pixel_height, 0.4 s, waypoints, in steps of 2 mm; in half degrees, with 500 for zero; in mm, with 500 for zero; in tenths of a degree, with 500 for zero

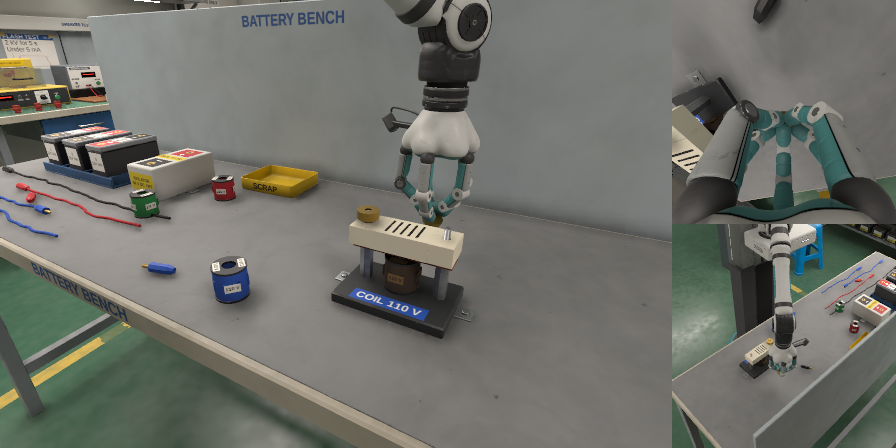R 146 227 535, -1 100 -1, 97 0 -26, 6, tips 0 -12 142, 13 -4 143, 8 16 145, -2 2 137, -18 -3 145. Base. Camera 1128, 0 42 91, 100 1 0

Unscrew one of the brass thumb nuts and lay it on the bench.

R426237421500530499494t500505497i488503493m492485490r501500499l517503489 B500500500
